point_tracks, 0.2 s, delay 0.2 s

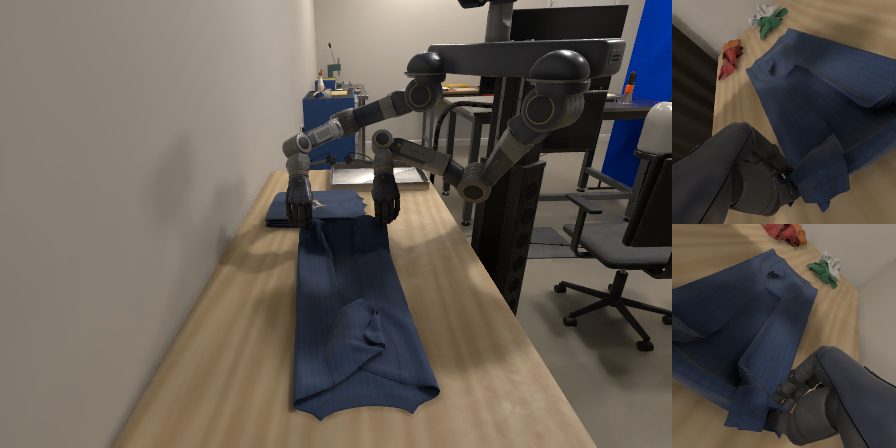R -86 1 1156, 4 91 42, 8 41 -91, 3, tips 15 33 125, 21 51 126, 4 50 126, -13 47 122, -27 49 109. L 131 -9 1162, 4 91 42, 3 -42 91, 1, tips 15 -36 125, 20 -53 126, 3 -51 126, -12 -47 122, -27 -49 109. Base. Camera 570, -3 -91 -42
0: (303.2, 185.0, 1.106)
1: (306.1, 221.7, 1.166)
2: (306.2, 224.9, 1.146)
3: (0.015, 0.033, 0.125)
4: (0.021, 0.051, 0.126)
5: (0.004, 0.050, 0.126)
6: (-0.013, 0.047, 0.122)
7: (-0.027, 0.049, 0.109)
10: (379.0, 181.7, 1.111)
11: (378.5, 218.4, 1.171)
12: (379.0, 221.3, 1.152)
13: (0.015, -0.036, 0.125)
14: (0.020, -0.053, 0.126)
15: (0.003, -0.051, 0.126)
16: (-0.012, -0.047, 0.122)
17: (-0.027, -0.049, 0.109)
base: (0.000, 0.000, 0.000)

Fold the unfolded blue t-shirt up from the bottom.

0: (301.1, 172.6, 1.056)
1: (304.2, 211.8, 1.115)
2: (304.3, 214.6, 1.097)
3: (0.016, 0.046, 0.121)
4: (0.021, 0.044, 0.123)
5: (0.004, 0.045, 0.124)
6: (-0.013, 0.046, 0.122)
7: (-0.028, 0.050, 0.109)
10: (381.1, 169.2, 1.062)
11: (380.5, 208.3, 1.121)
12: (381.1, 211.0, 1.103)
13: (0.016, -0.051, 0.121)
14: (0.020, -0.046, 0.123)
15: (0.004, -0.045, 0.124)
17: (-0.028, -0.049, 0.109)
